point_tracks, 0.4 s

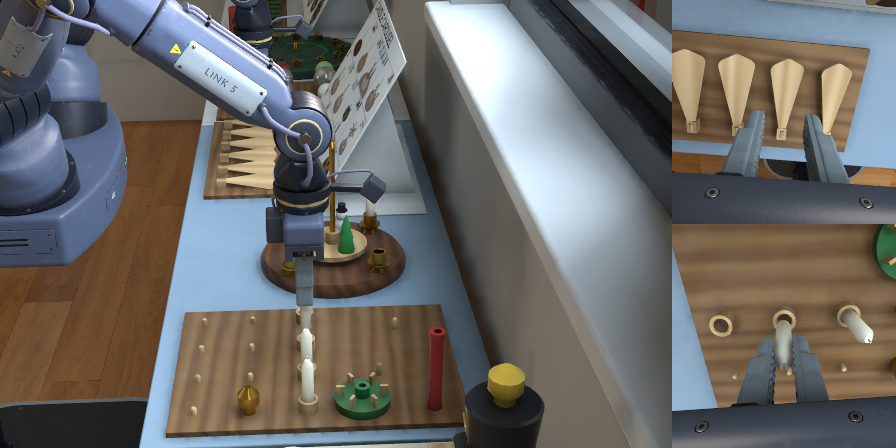R -40 85 1293, 1 90 44, 6 44 -90, 13. L -139 -198 1797, 1 90 44, 6 44 -89, 30. Base. Camera 743, -1 -90 -44
0: (301.6, 204.7, 1.240)
1: (303.1, 284.2, 1.308)
2: (303.9, 297.3, 1.279)
10: (252.7, 43.9, 1.743)
11: (255.4, 115.4, 1.774)
12: (255.8, 105.6, 1.819)
base: (0.000, 0.000, 0.000)

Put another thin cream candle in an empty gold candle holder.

0: (323.3, 177.5, 1.278)
1: (323.8, 256.7, 1.345)
2: (324.8, 267.6, 1.318)
10: (252.6, 43.9, 1.743)
11: (255.3, 115.4, 1.774)
12: (255.7, 105.6, 1.819)
